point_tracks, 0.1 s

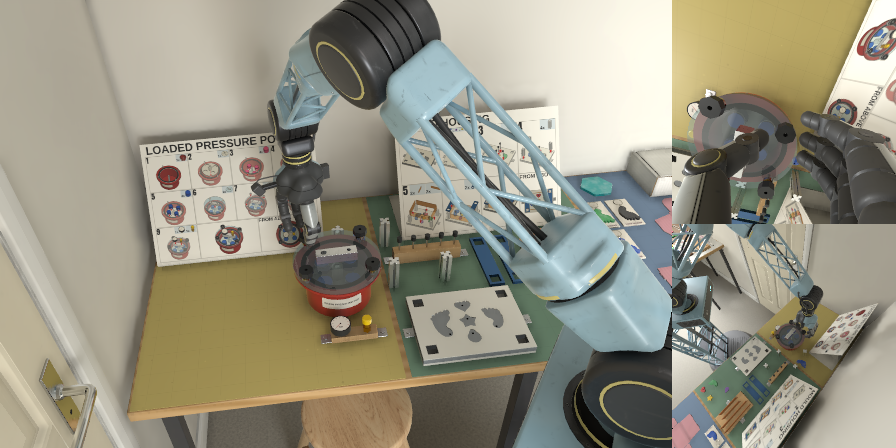R -69 8 1274, 5 77 64, -36 -58 73, 40, tips 0 -32 176, 30 30 178, 0 31 178, -30 30 178. Camera 974, -4 -77 -64
0: (298.9, 182.9, 1.197)
1: (308.1, 234.8, 1.252)
2: (299.5, 219.0, 1.296)
3: (0.000, -0.032, 0.176)
4: (0.030, 0.030, 0.178)
5: (0.000, 0.031, 0.178)
6: (-0.030, 0.030, 0.178)

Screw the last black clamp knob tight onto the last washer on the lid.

0: (299.6, 182.4, 1.199)
1: (313.9, 232.1, 1.258)
2: (295.2, 221.0, 1.291)
